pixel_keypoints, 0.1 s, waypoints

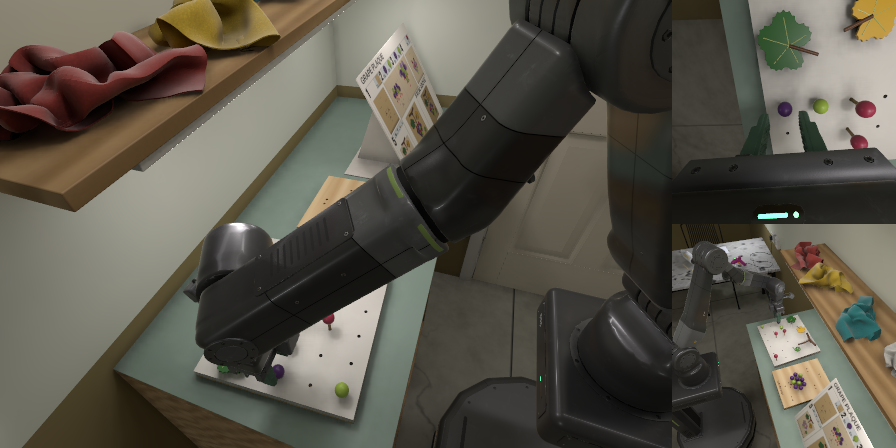R -90 207 537, 6 72 69, 30 -67 68, 36. Base. Camera 583, -6 -72 -69

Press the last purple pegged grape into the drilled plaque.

R421640501431732501446679501 B501500500
